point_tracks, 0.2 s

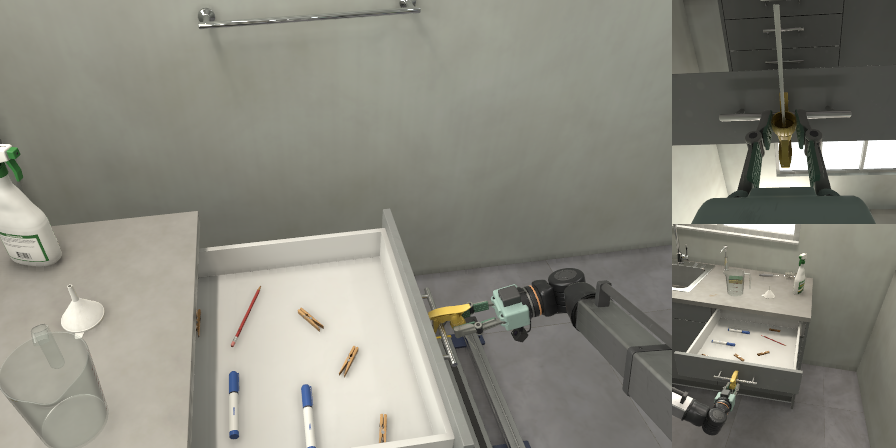R 249 200 1202, -95 30 7, 14 63 -76, 28. Camera 963, -2 -77 -64
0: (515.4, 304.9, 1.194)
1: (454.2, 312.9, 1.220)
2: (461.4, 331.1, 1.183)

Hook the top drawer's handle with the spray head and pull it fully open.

0: (518.2, 297.9, 1.182)
1: (458.5, 311.5, 1.198)
2: (461.6, 319.0, 1.183)
